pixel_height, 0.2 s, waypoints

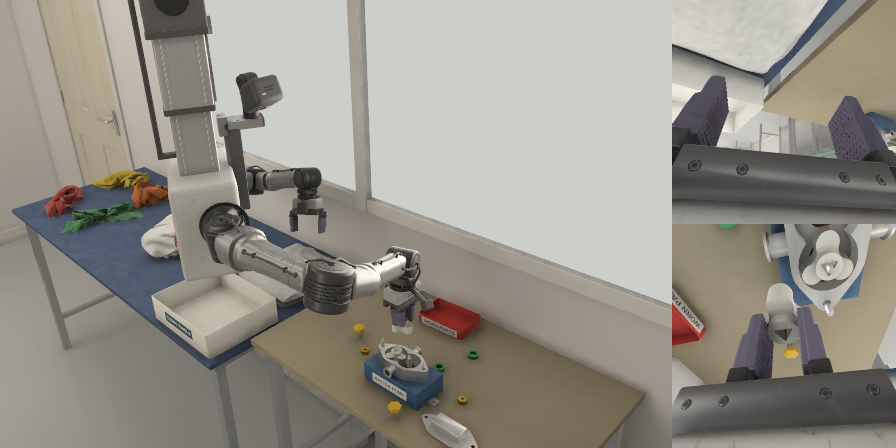R 121 1000 1421, 0 100 0, -73 0 -69, 26. L -153 983 1948, -5 94 -34, 92 -9 -39, 94. Base. Camera 1173, -3 45 89, 100 6 0

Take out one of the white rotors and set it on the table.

R398313147500500500489 L307228190 B500500500
